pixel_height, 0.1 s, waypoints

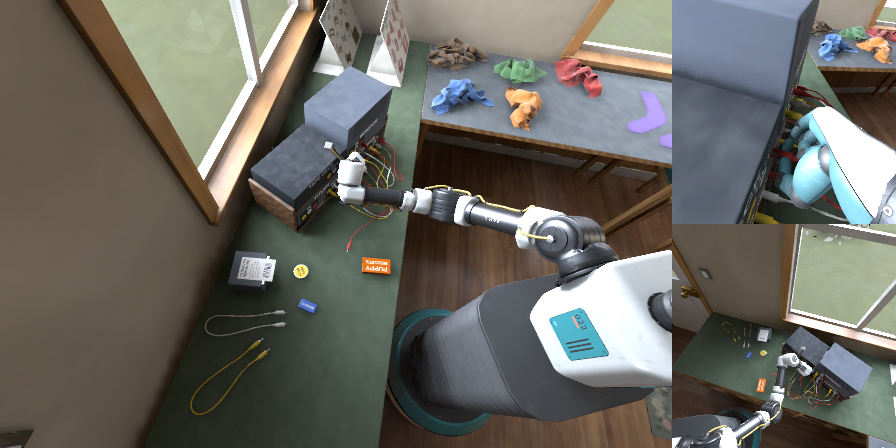R 57 910 735, -36 88 30, 64 0 77, 0, tips 15 36 106, 18 56 109, 6 45 63, -10 43 56, -22 42 51. Base. Camera 1054, 3 88 48, 100 -3 0

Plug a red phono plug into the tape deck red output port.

R342167144500500500505t500496501i500504500m500500501r500500500l501499500 B500500500
